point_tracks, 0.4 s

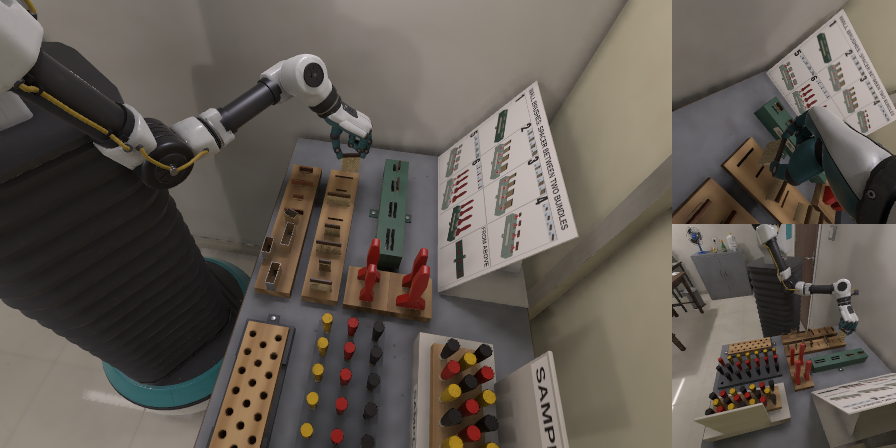R 37 -166 869, -2 69 72, 100 -5 8, 25, tips 15 19 124, 15 73 125, 6 45 63, -10 41 57, -22 42 51. Base. Camera 704, 3 -58 -81
0: (353.8, 105.6, 0.783)
1: (341.4, 152.8, 0.868)
2: (360.2, 152.1, 0.871)
3: (0.015, 0.019, 0.124)
4: (0.015, 0.073, 0.125)
5: (0.006, 0.045, 0.063)
6: (-0.010, 0.041, 0.057)
7: (-0.022, 0.042, 0.051)
base: (0.000, 0.000, 0.000)

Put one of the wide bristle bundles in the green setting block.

0: (366.0, 113.0, 0.758)
1: (358.3, 162.0, 0.841)
2: (369.7, 158.4, 0.849)
3: (0.016, 0.041, 0.119)
4: (0.017, 0.052, 0.120)
5: (0.006, 0.045, 0.062)
6: (-0.011, 0.042, 0.057)
7: (-0.021, 0.041, 0.052)
